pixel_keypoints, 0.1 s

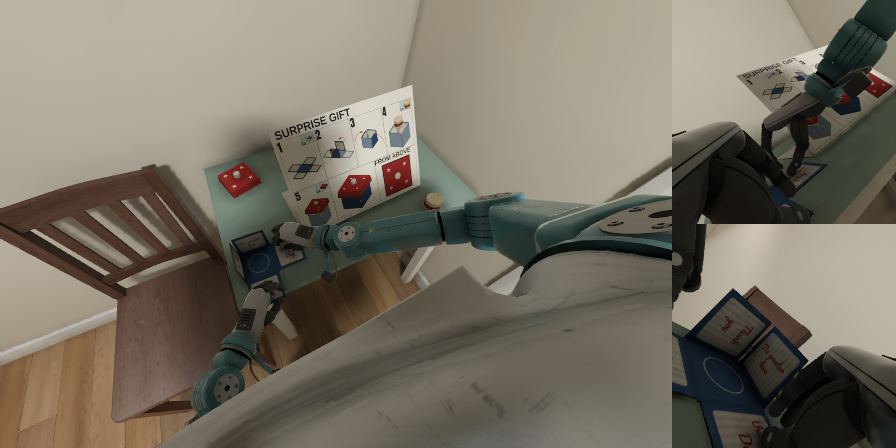R -145 56 687, -47 32 82, -80 -54 -25, 10, tips 15 36 124, 21 61 125, 4 61 125. L -137 171 600, 27 -3 96, 5 100 1, 5, tips 16 -31 125, 16 -60 125, 6 -44 74. Base. Camera 627, 0 -55 -84

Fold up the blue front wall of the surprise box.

R463514514457540517439524508t498473503i500500500m500500500 L410623478441602483441592483t499497500i500499500m500500499
